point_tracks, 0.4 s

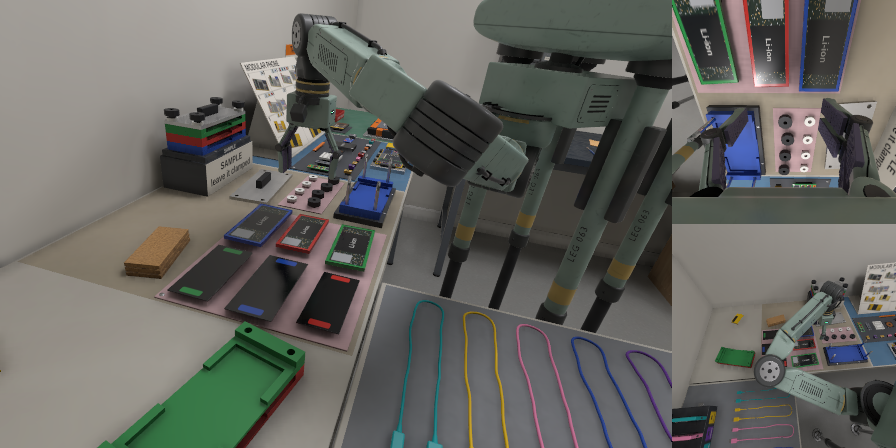R -57 -114 786, -8 88 47, -96 -20 20, 90. Base. Camera 381, 9 -88 -46
0: (310.5, 108.2, 0.729)
1: (333.0, 172.2, 0.774)
2: (282.7, 163.2, 0.797)
base: (0.000, 0.000, 0.000)

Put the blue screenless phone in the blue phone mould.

0: (270.1, 134.7, 0.702)
1: (295.2, 199.7, 0.746)
2: (244.2, 189.3, 0.768)
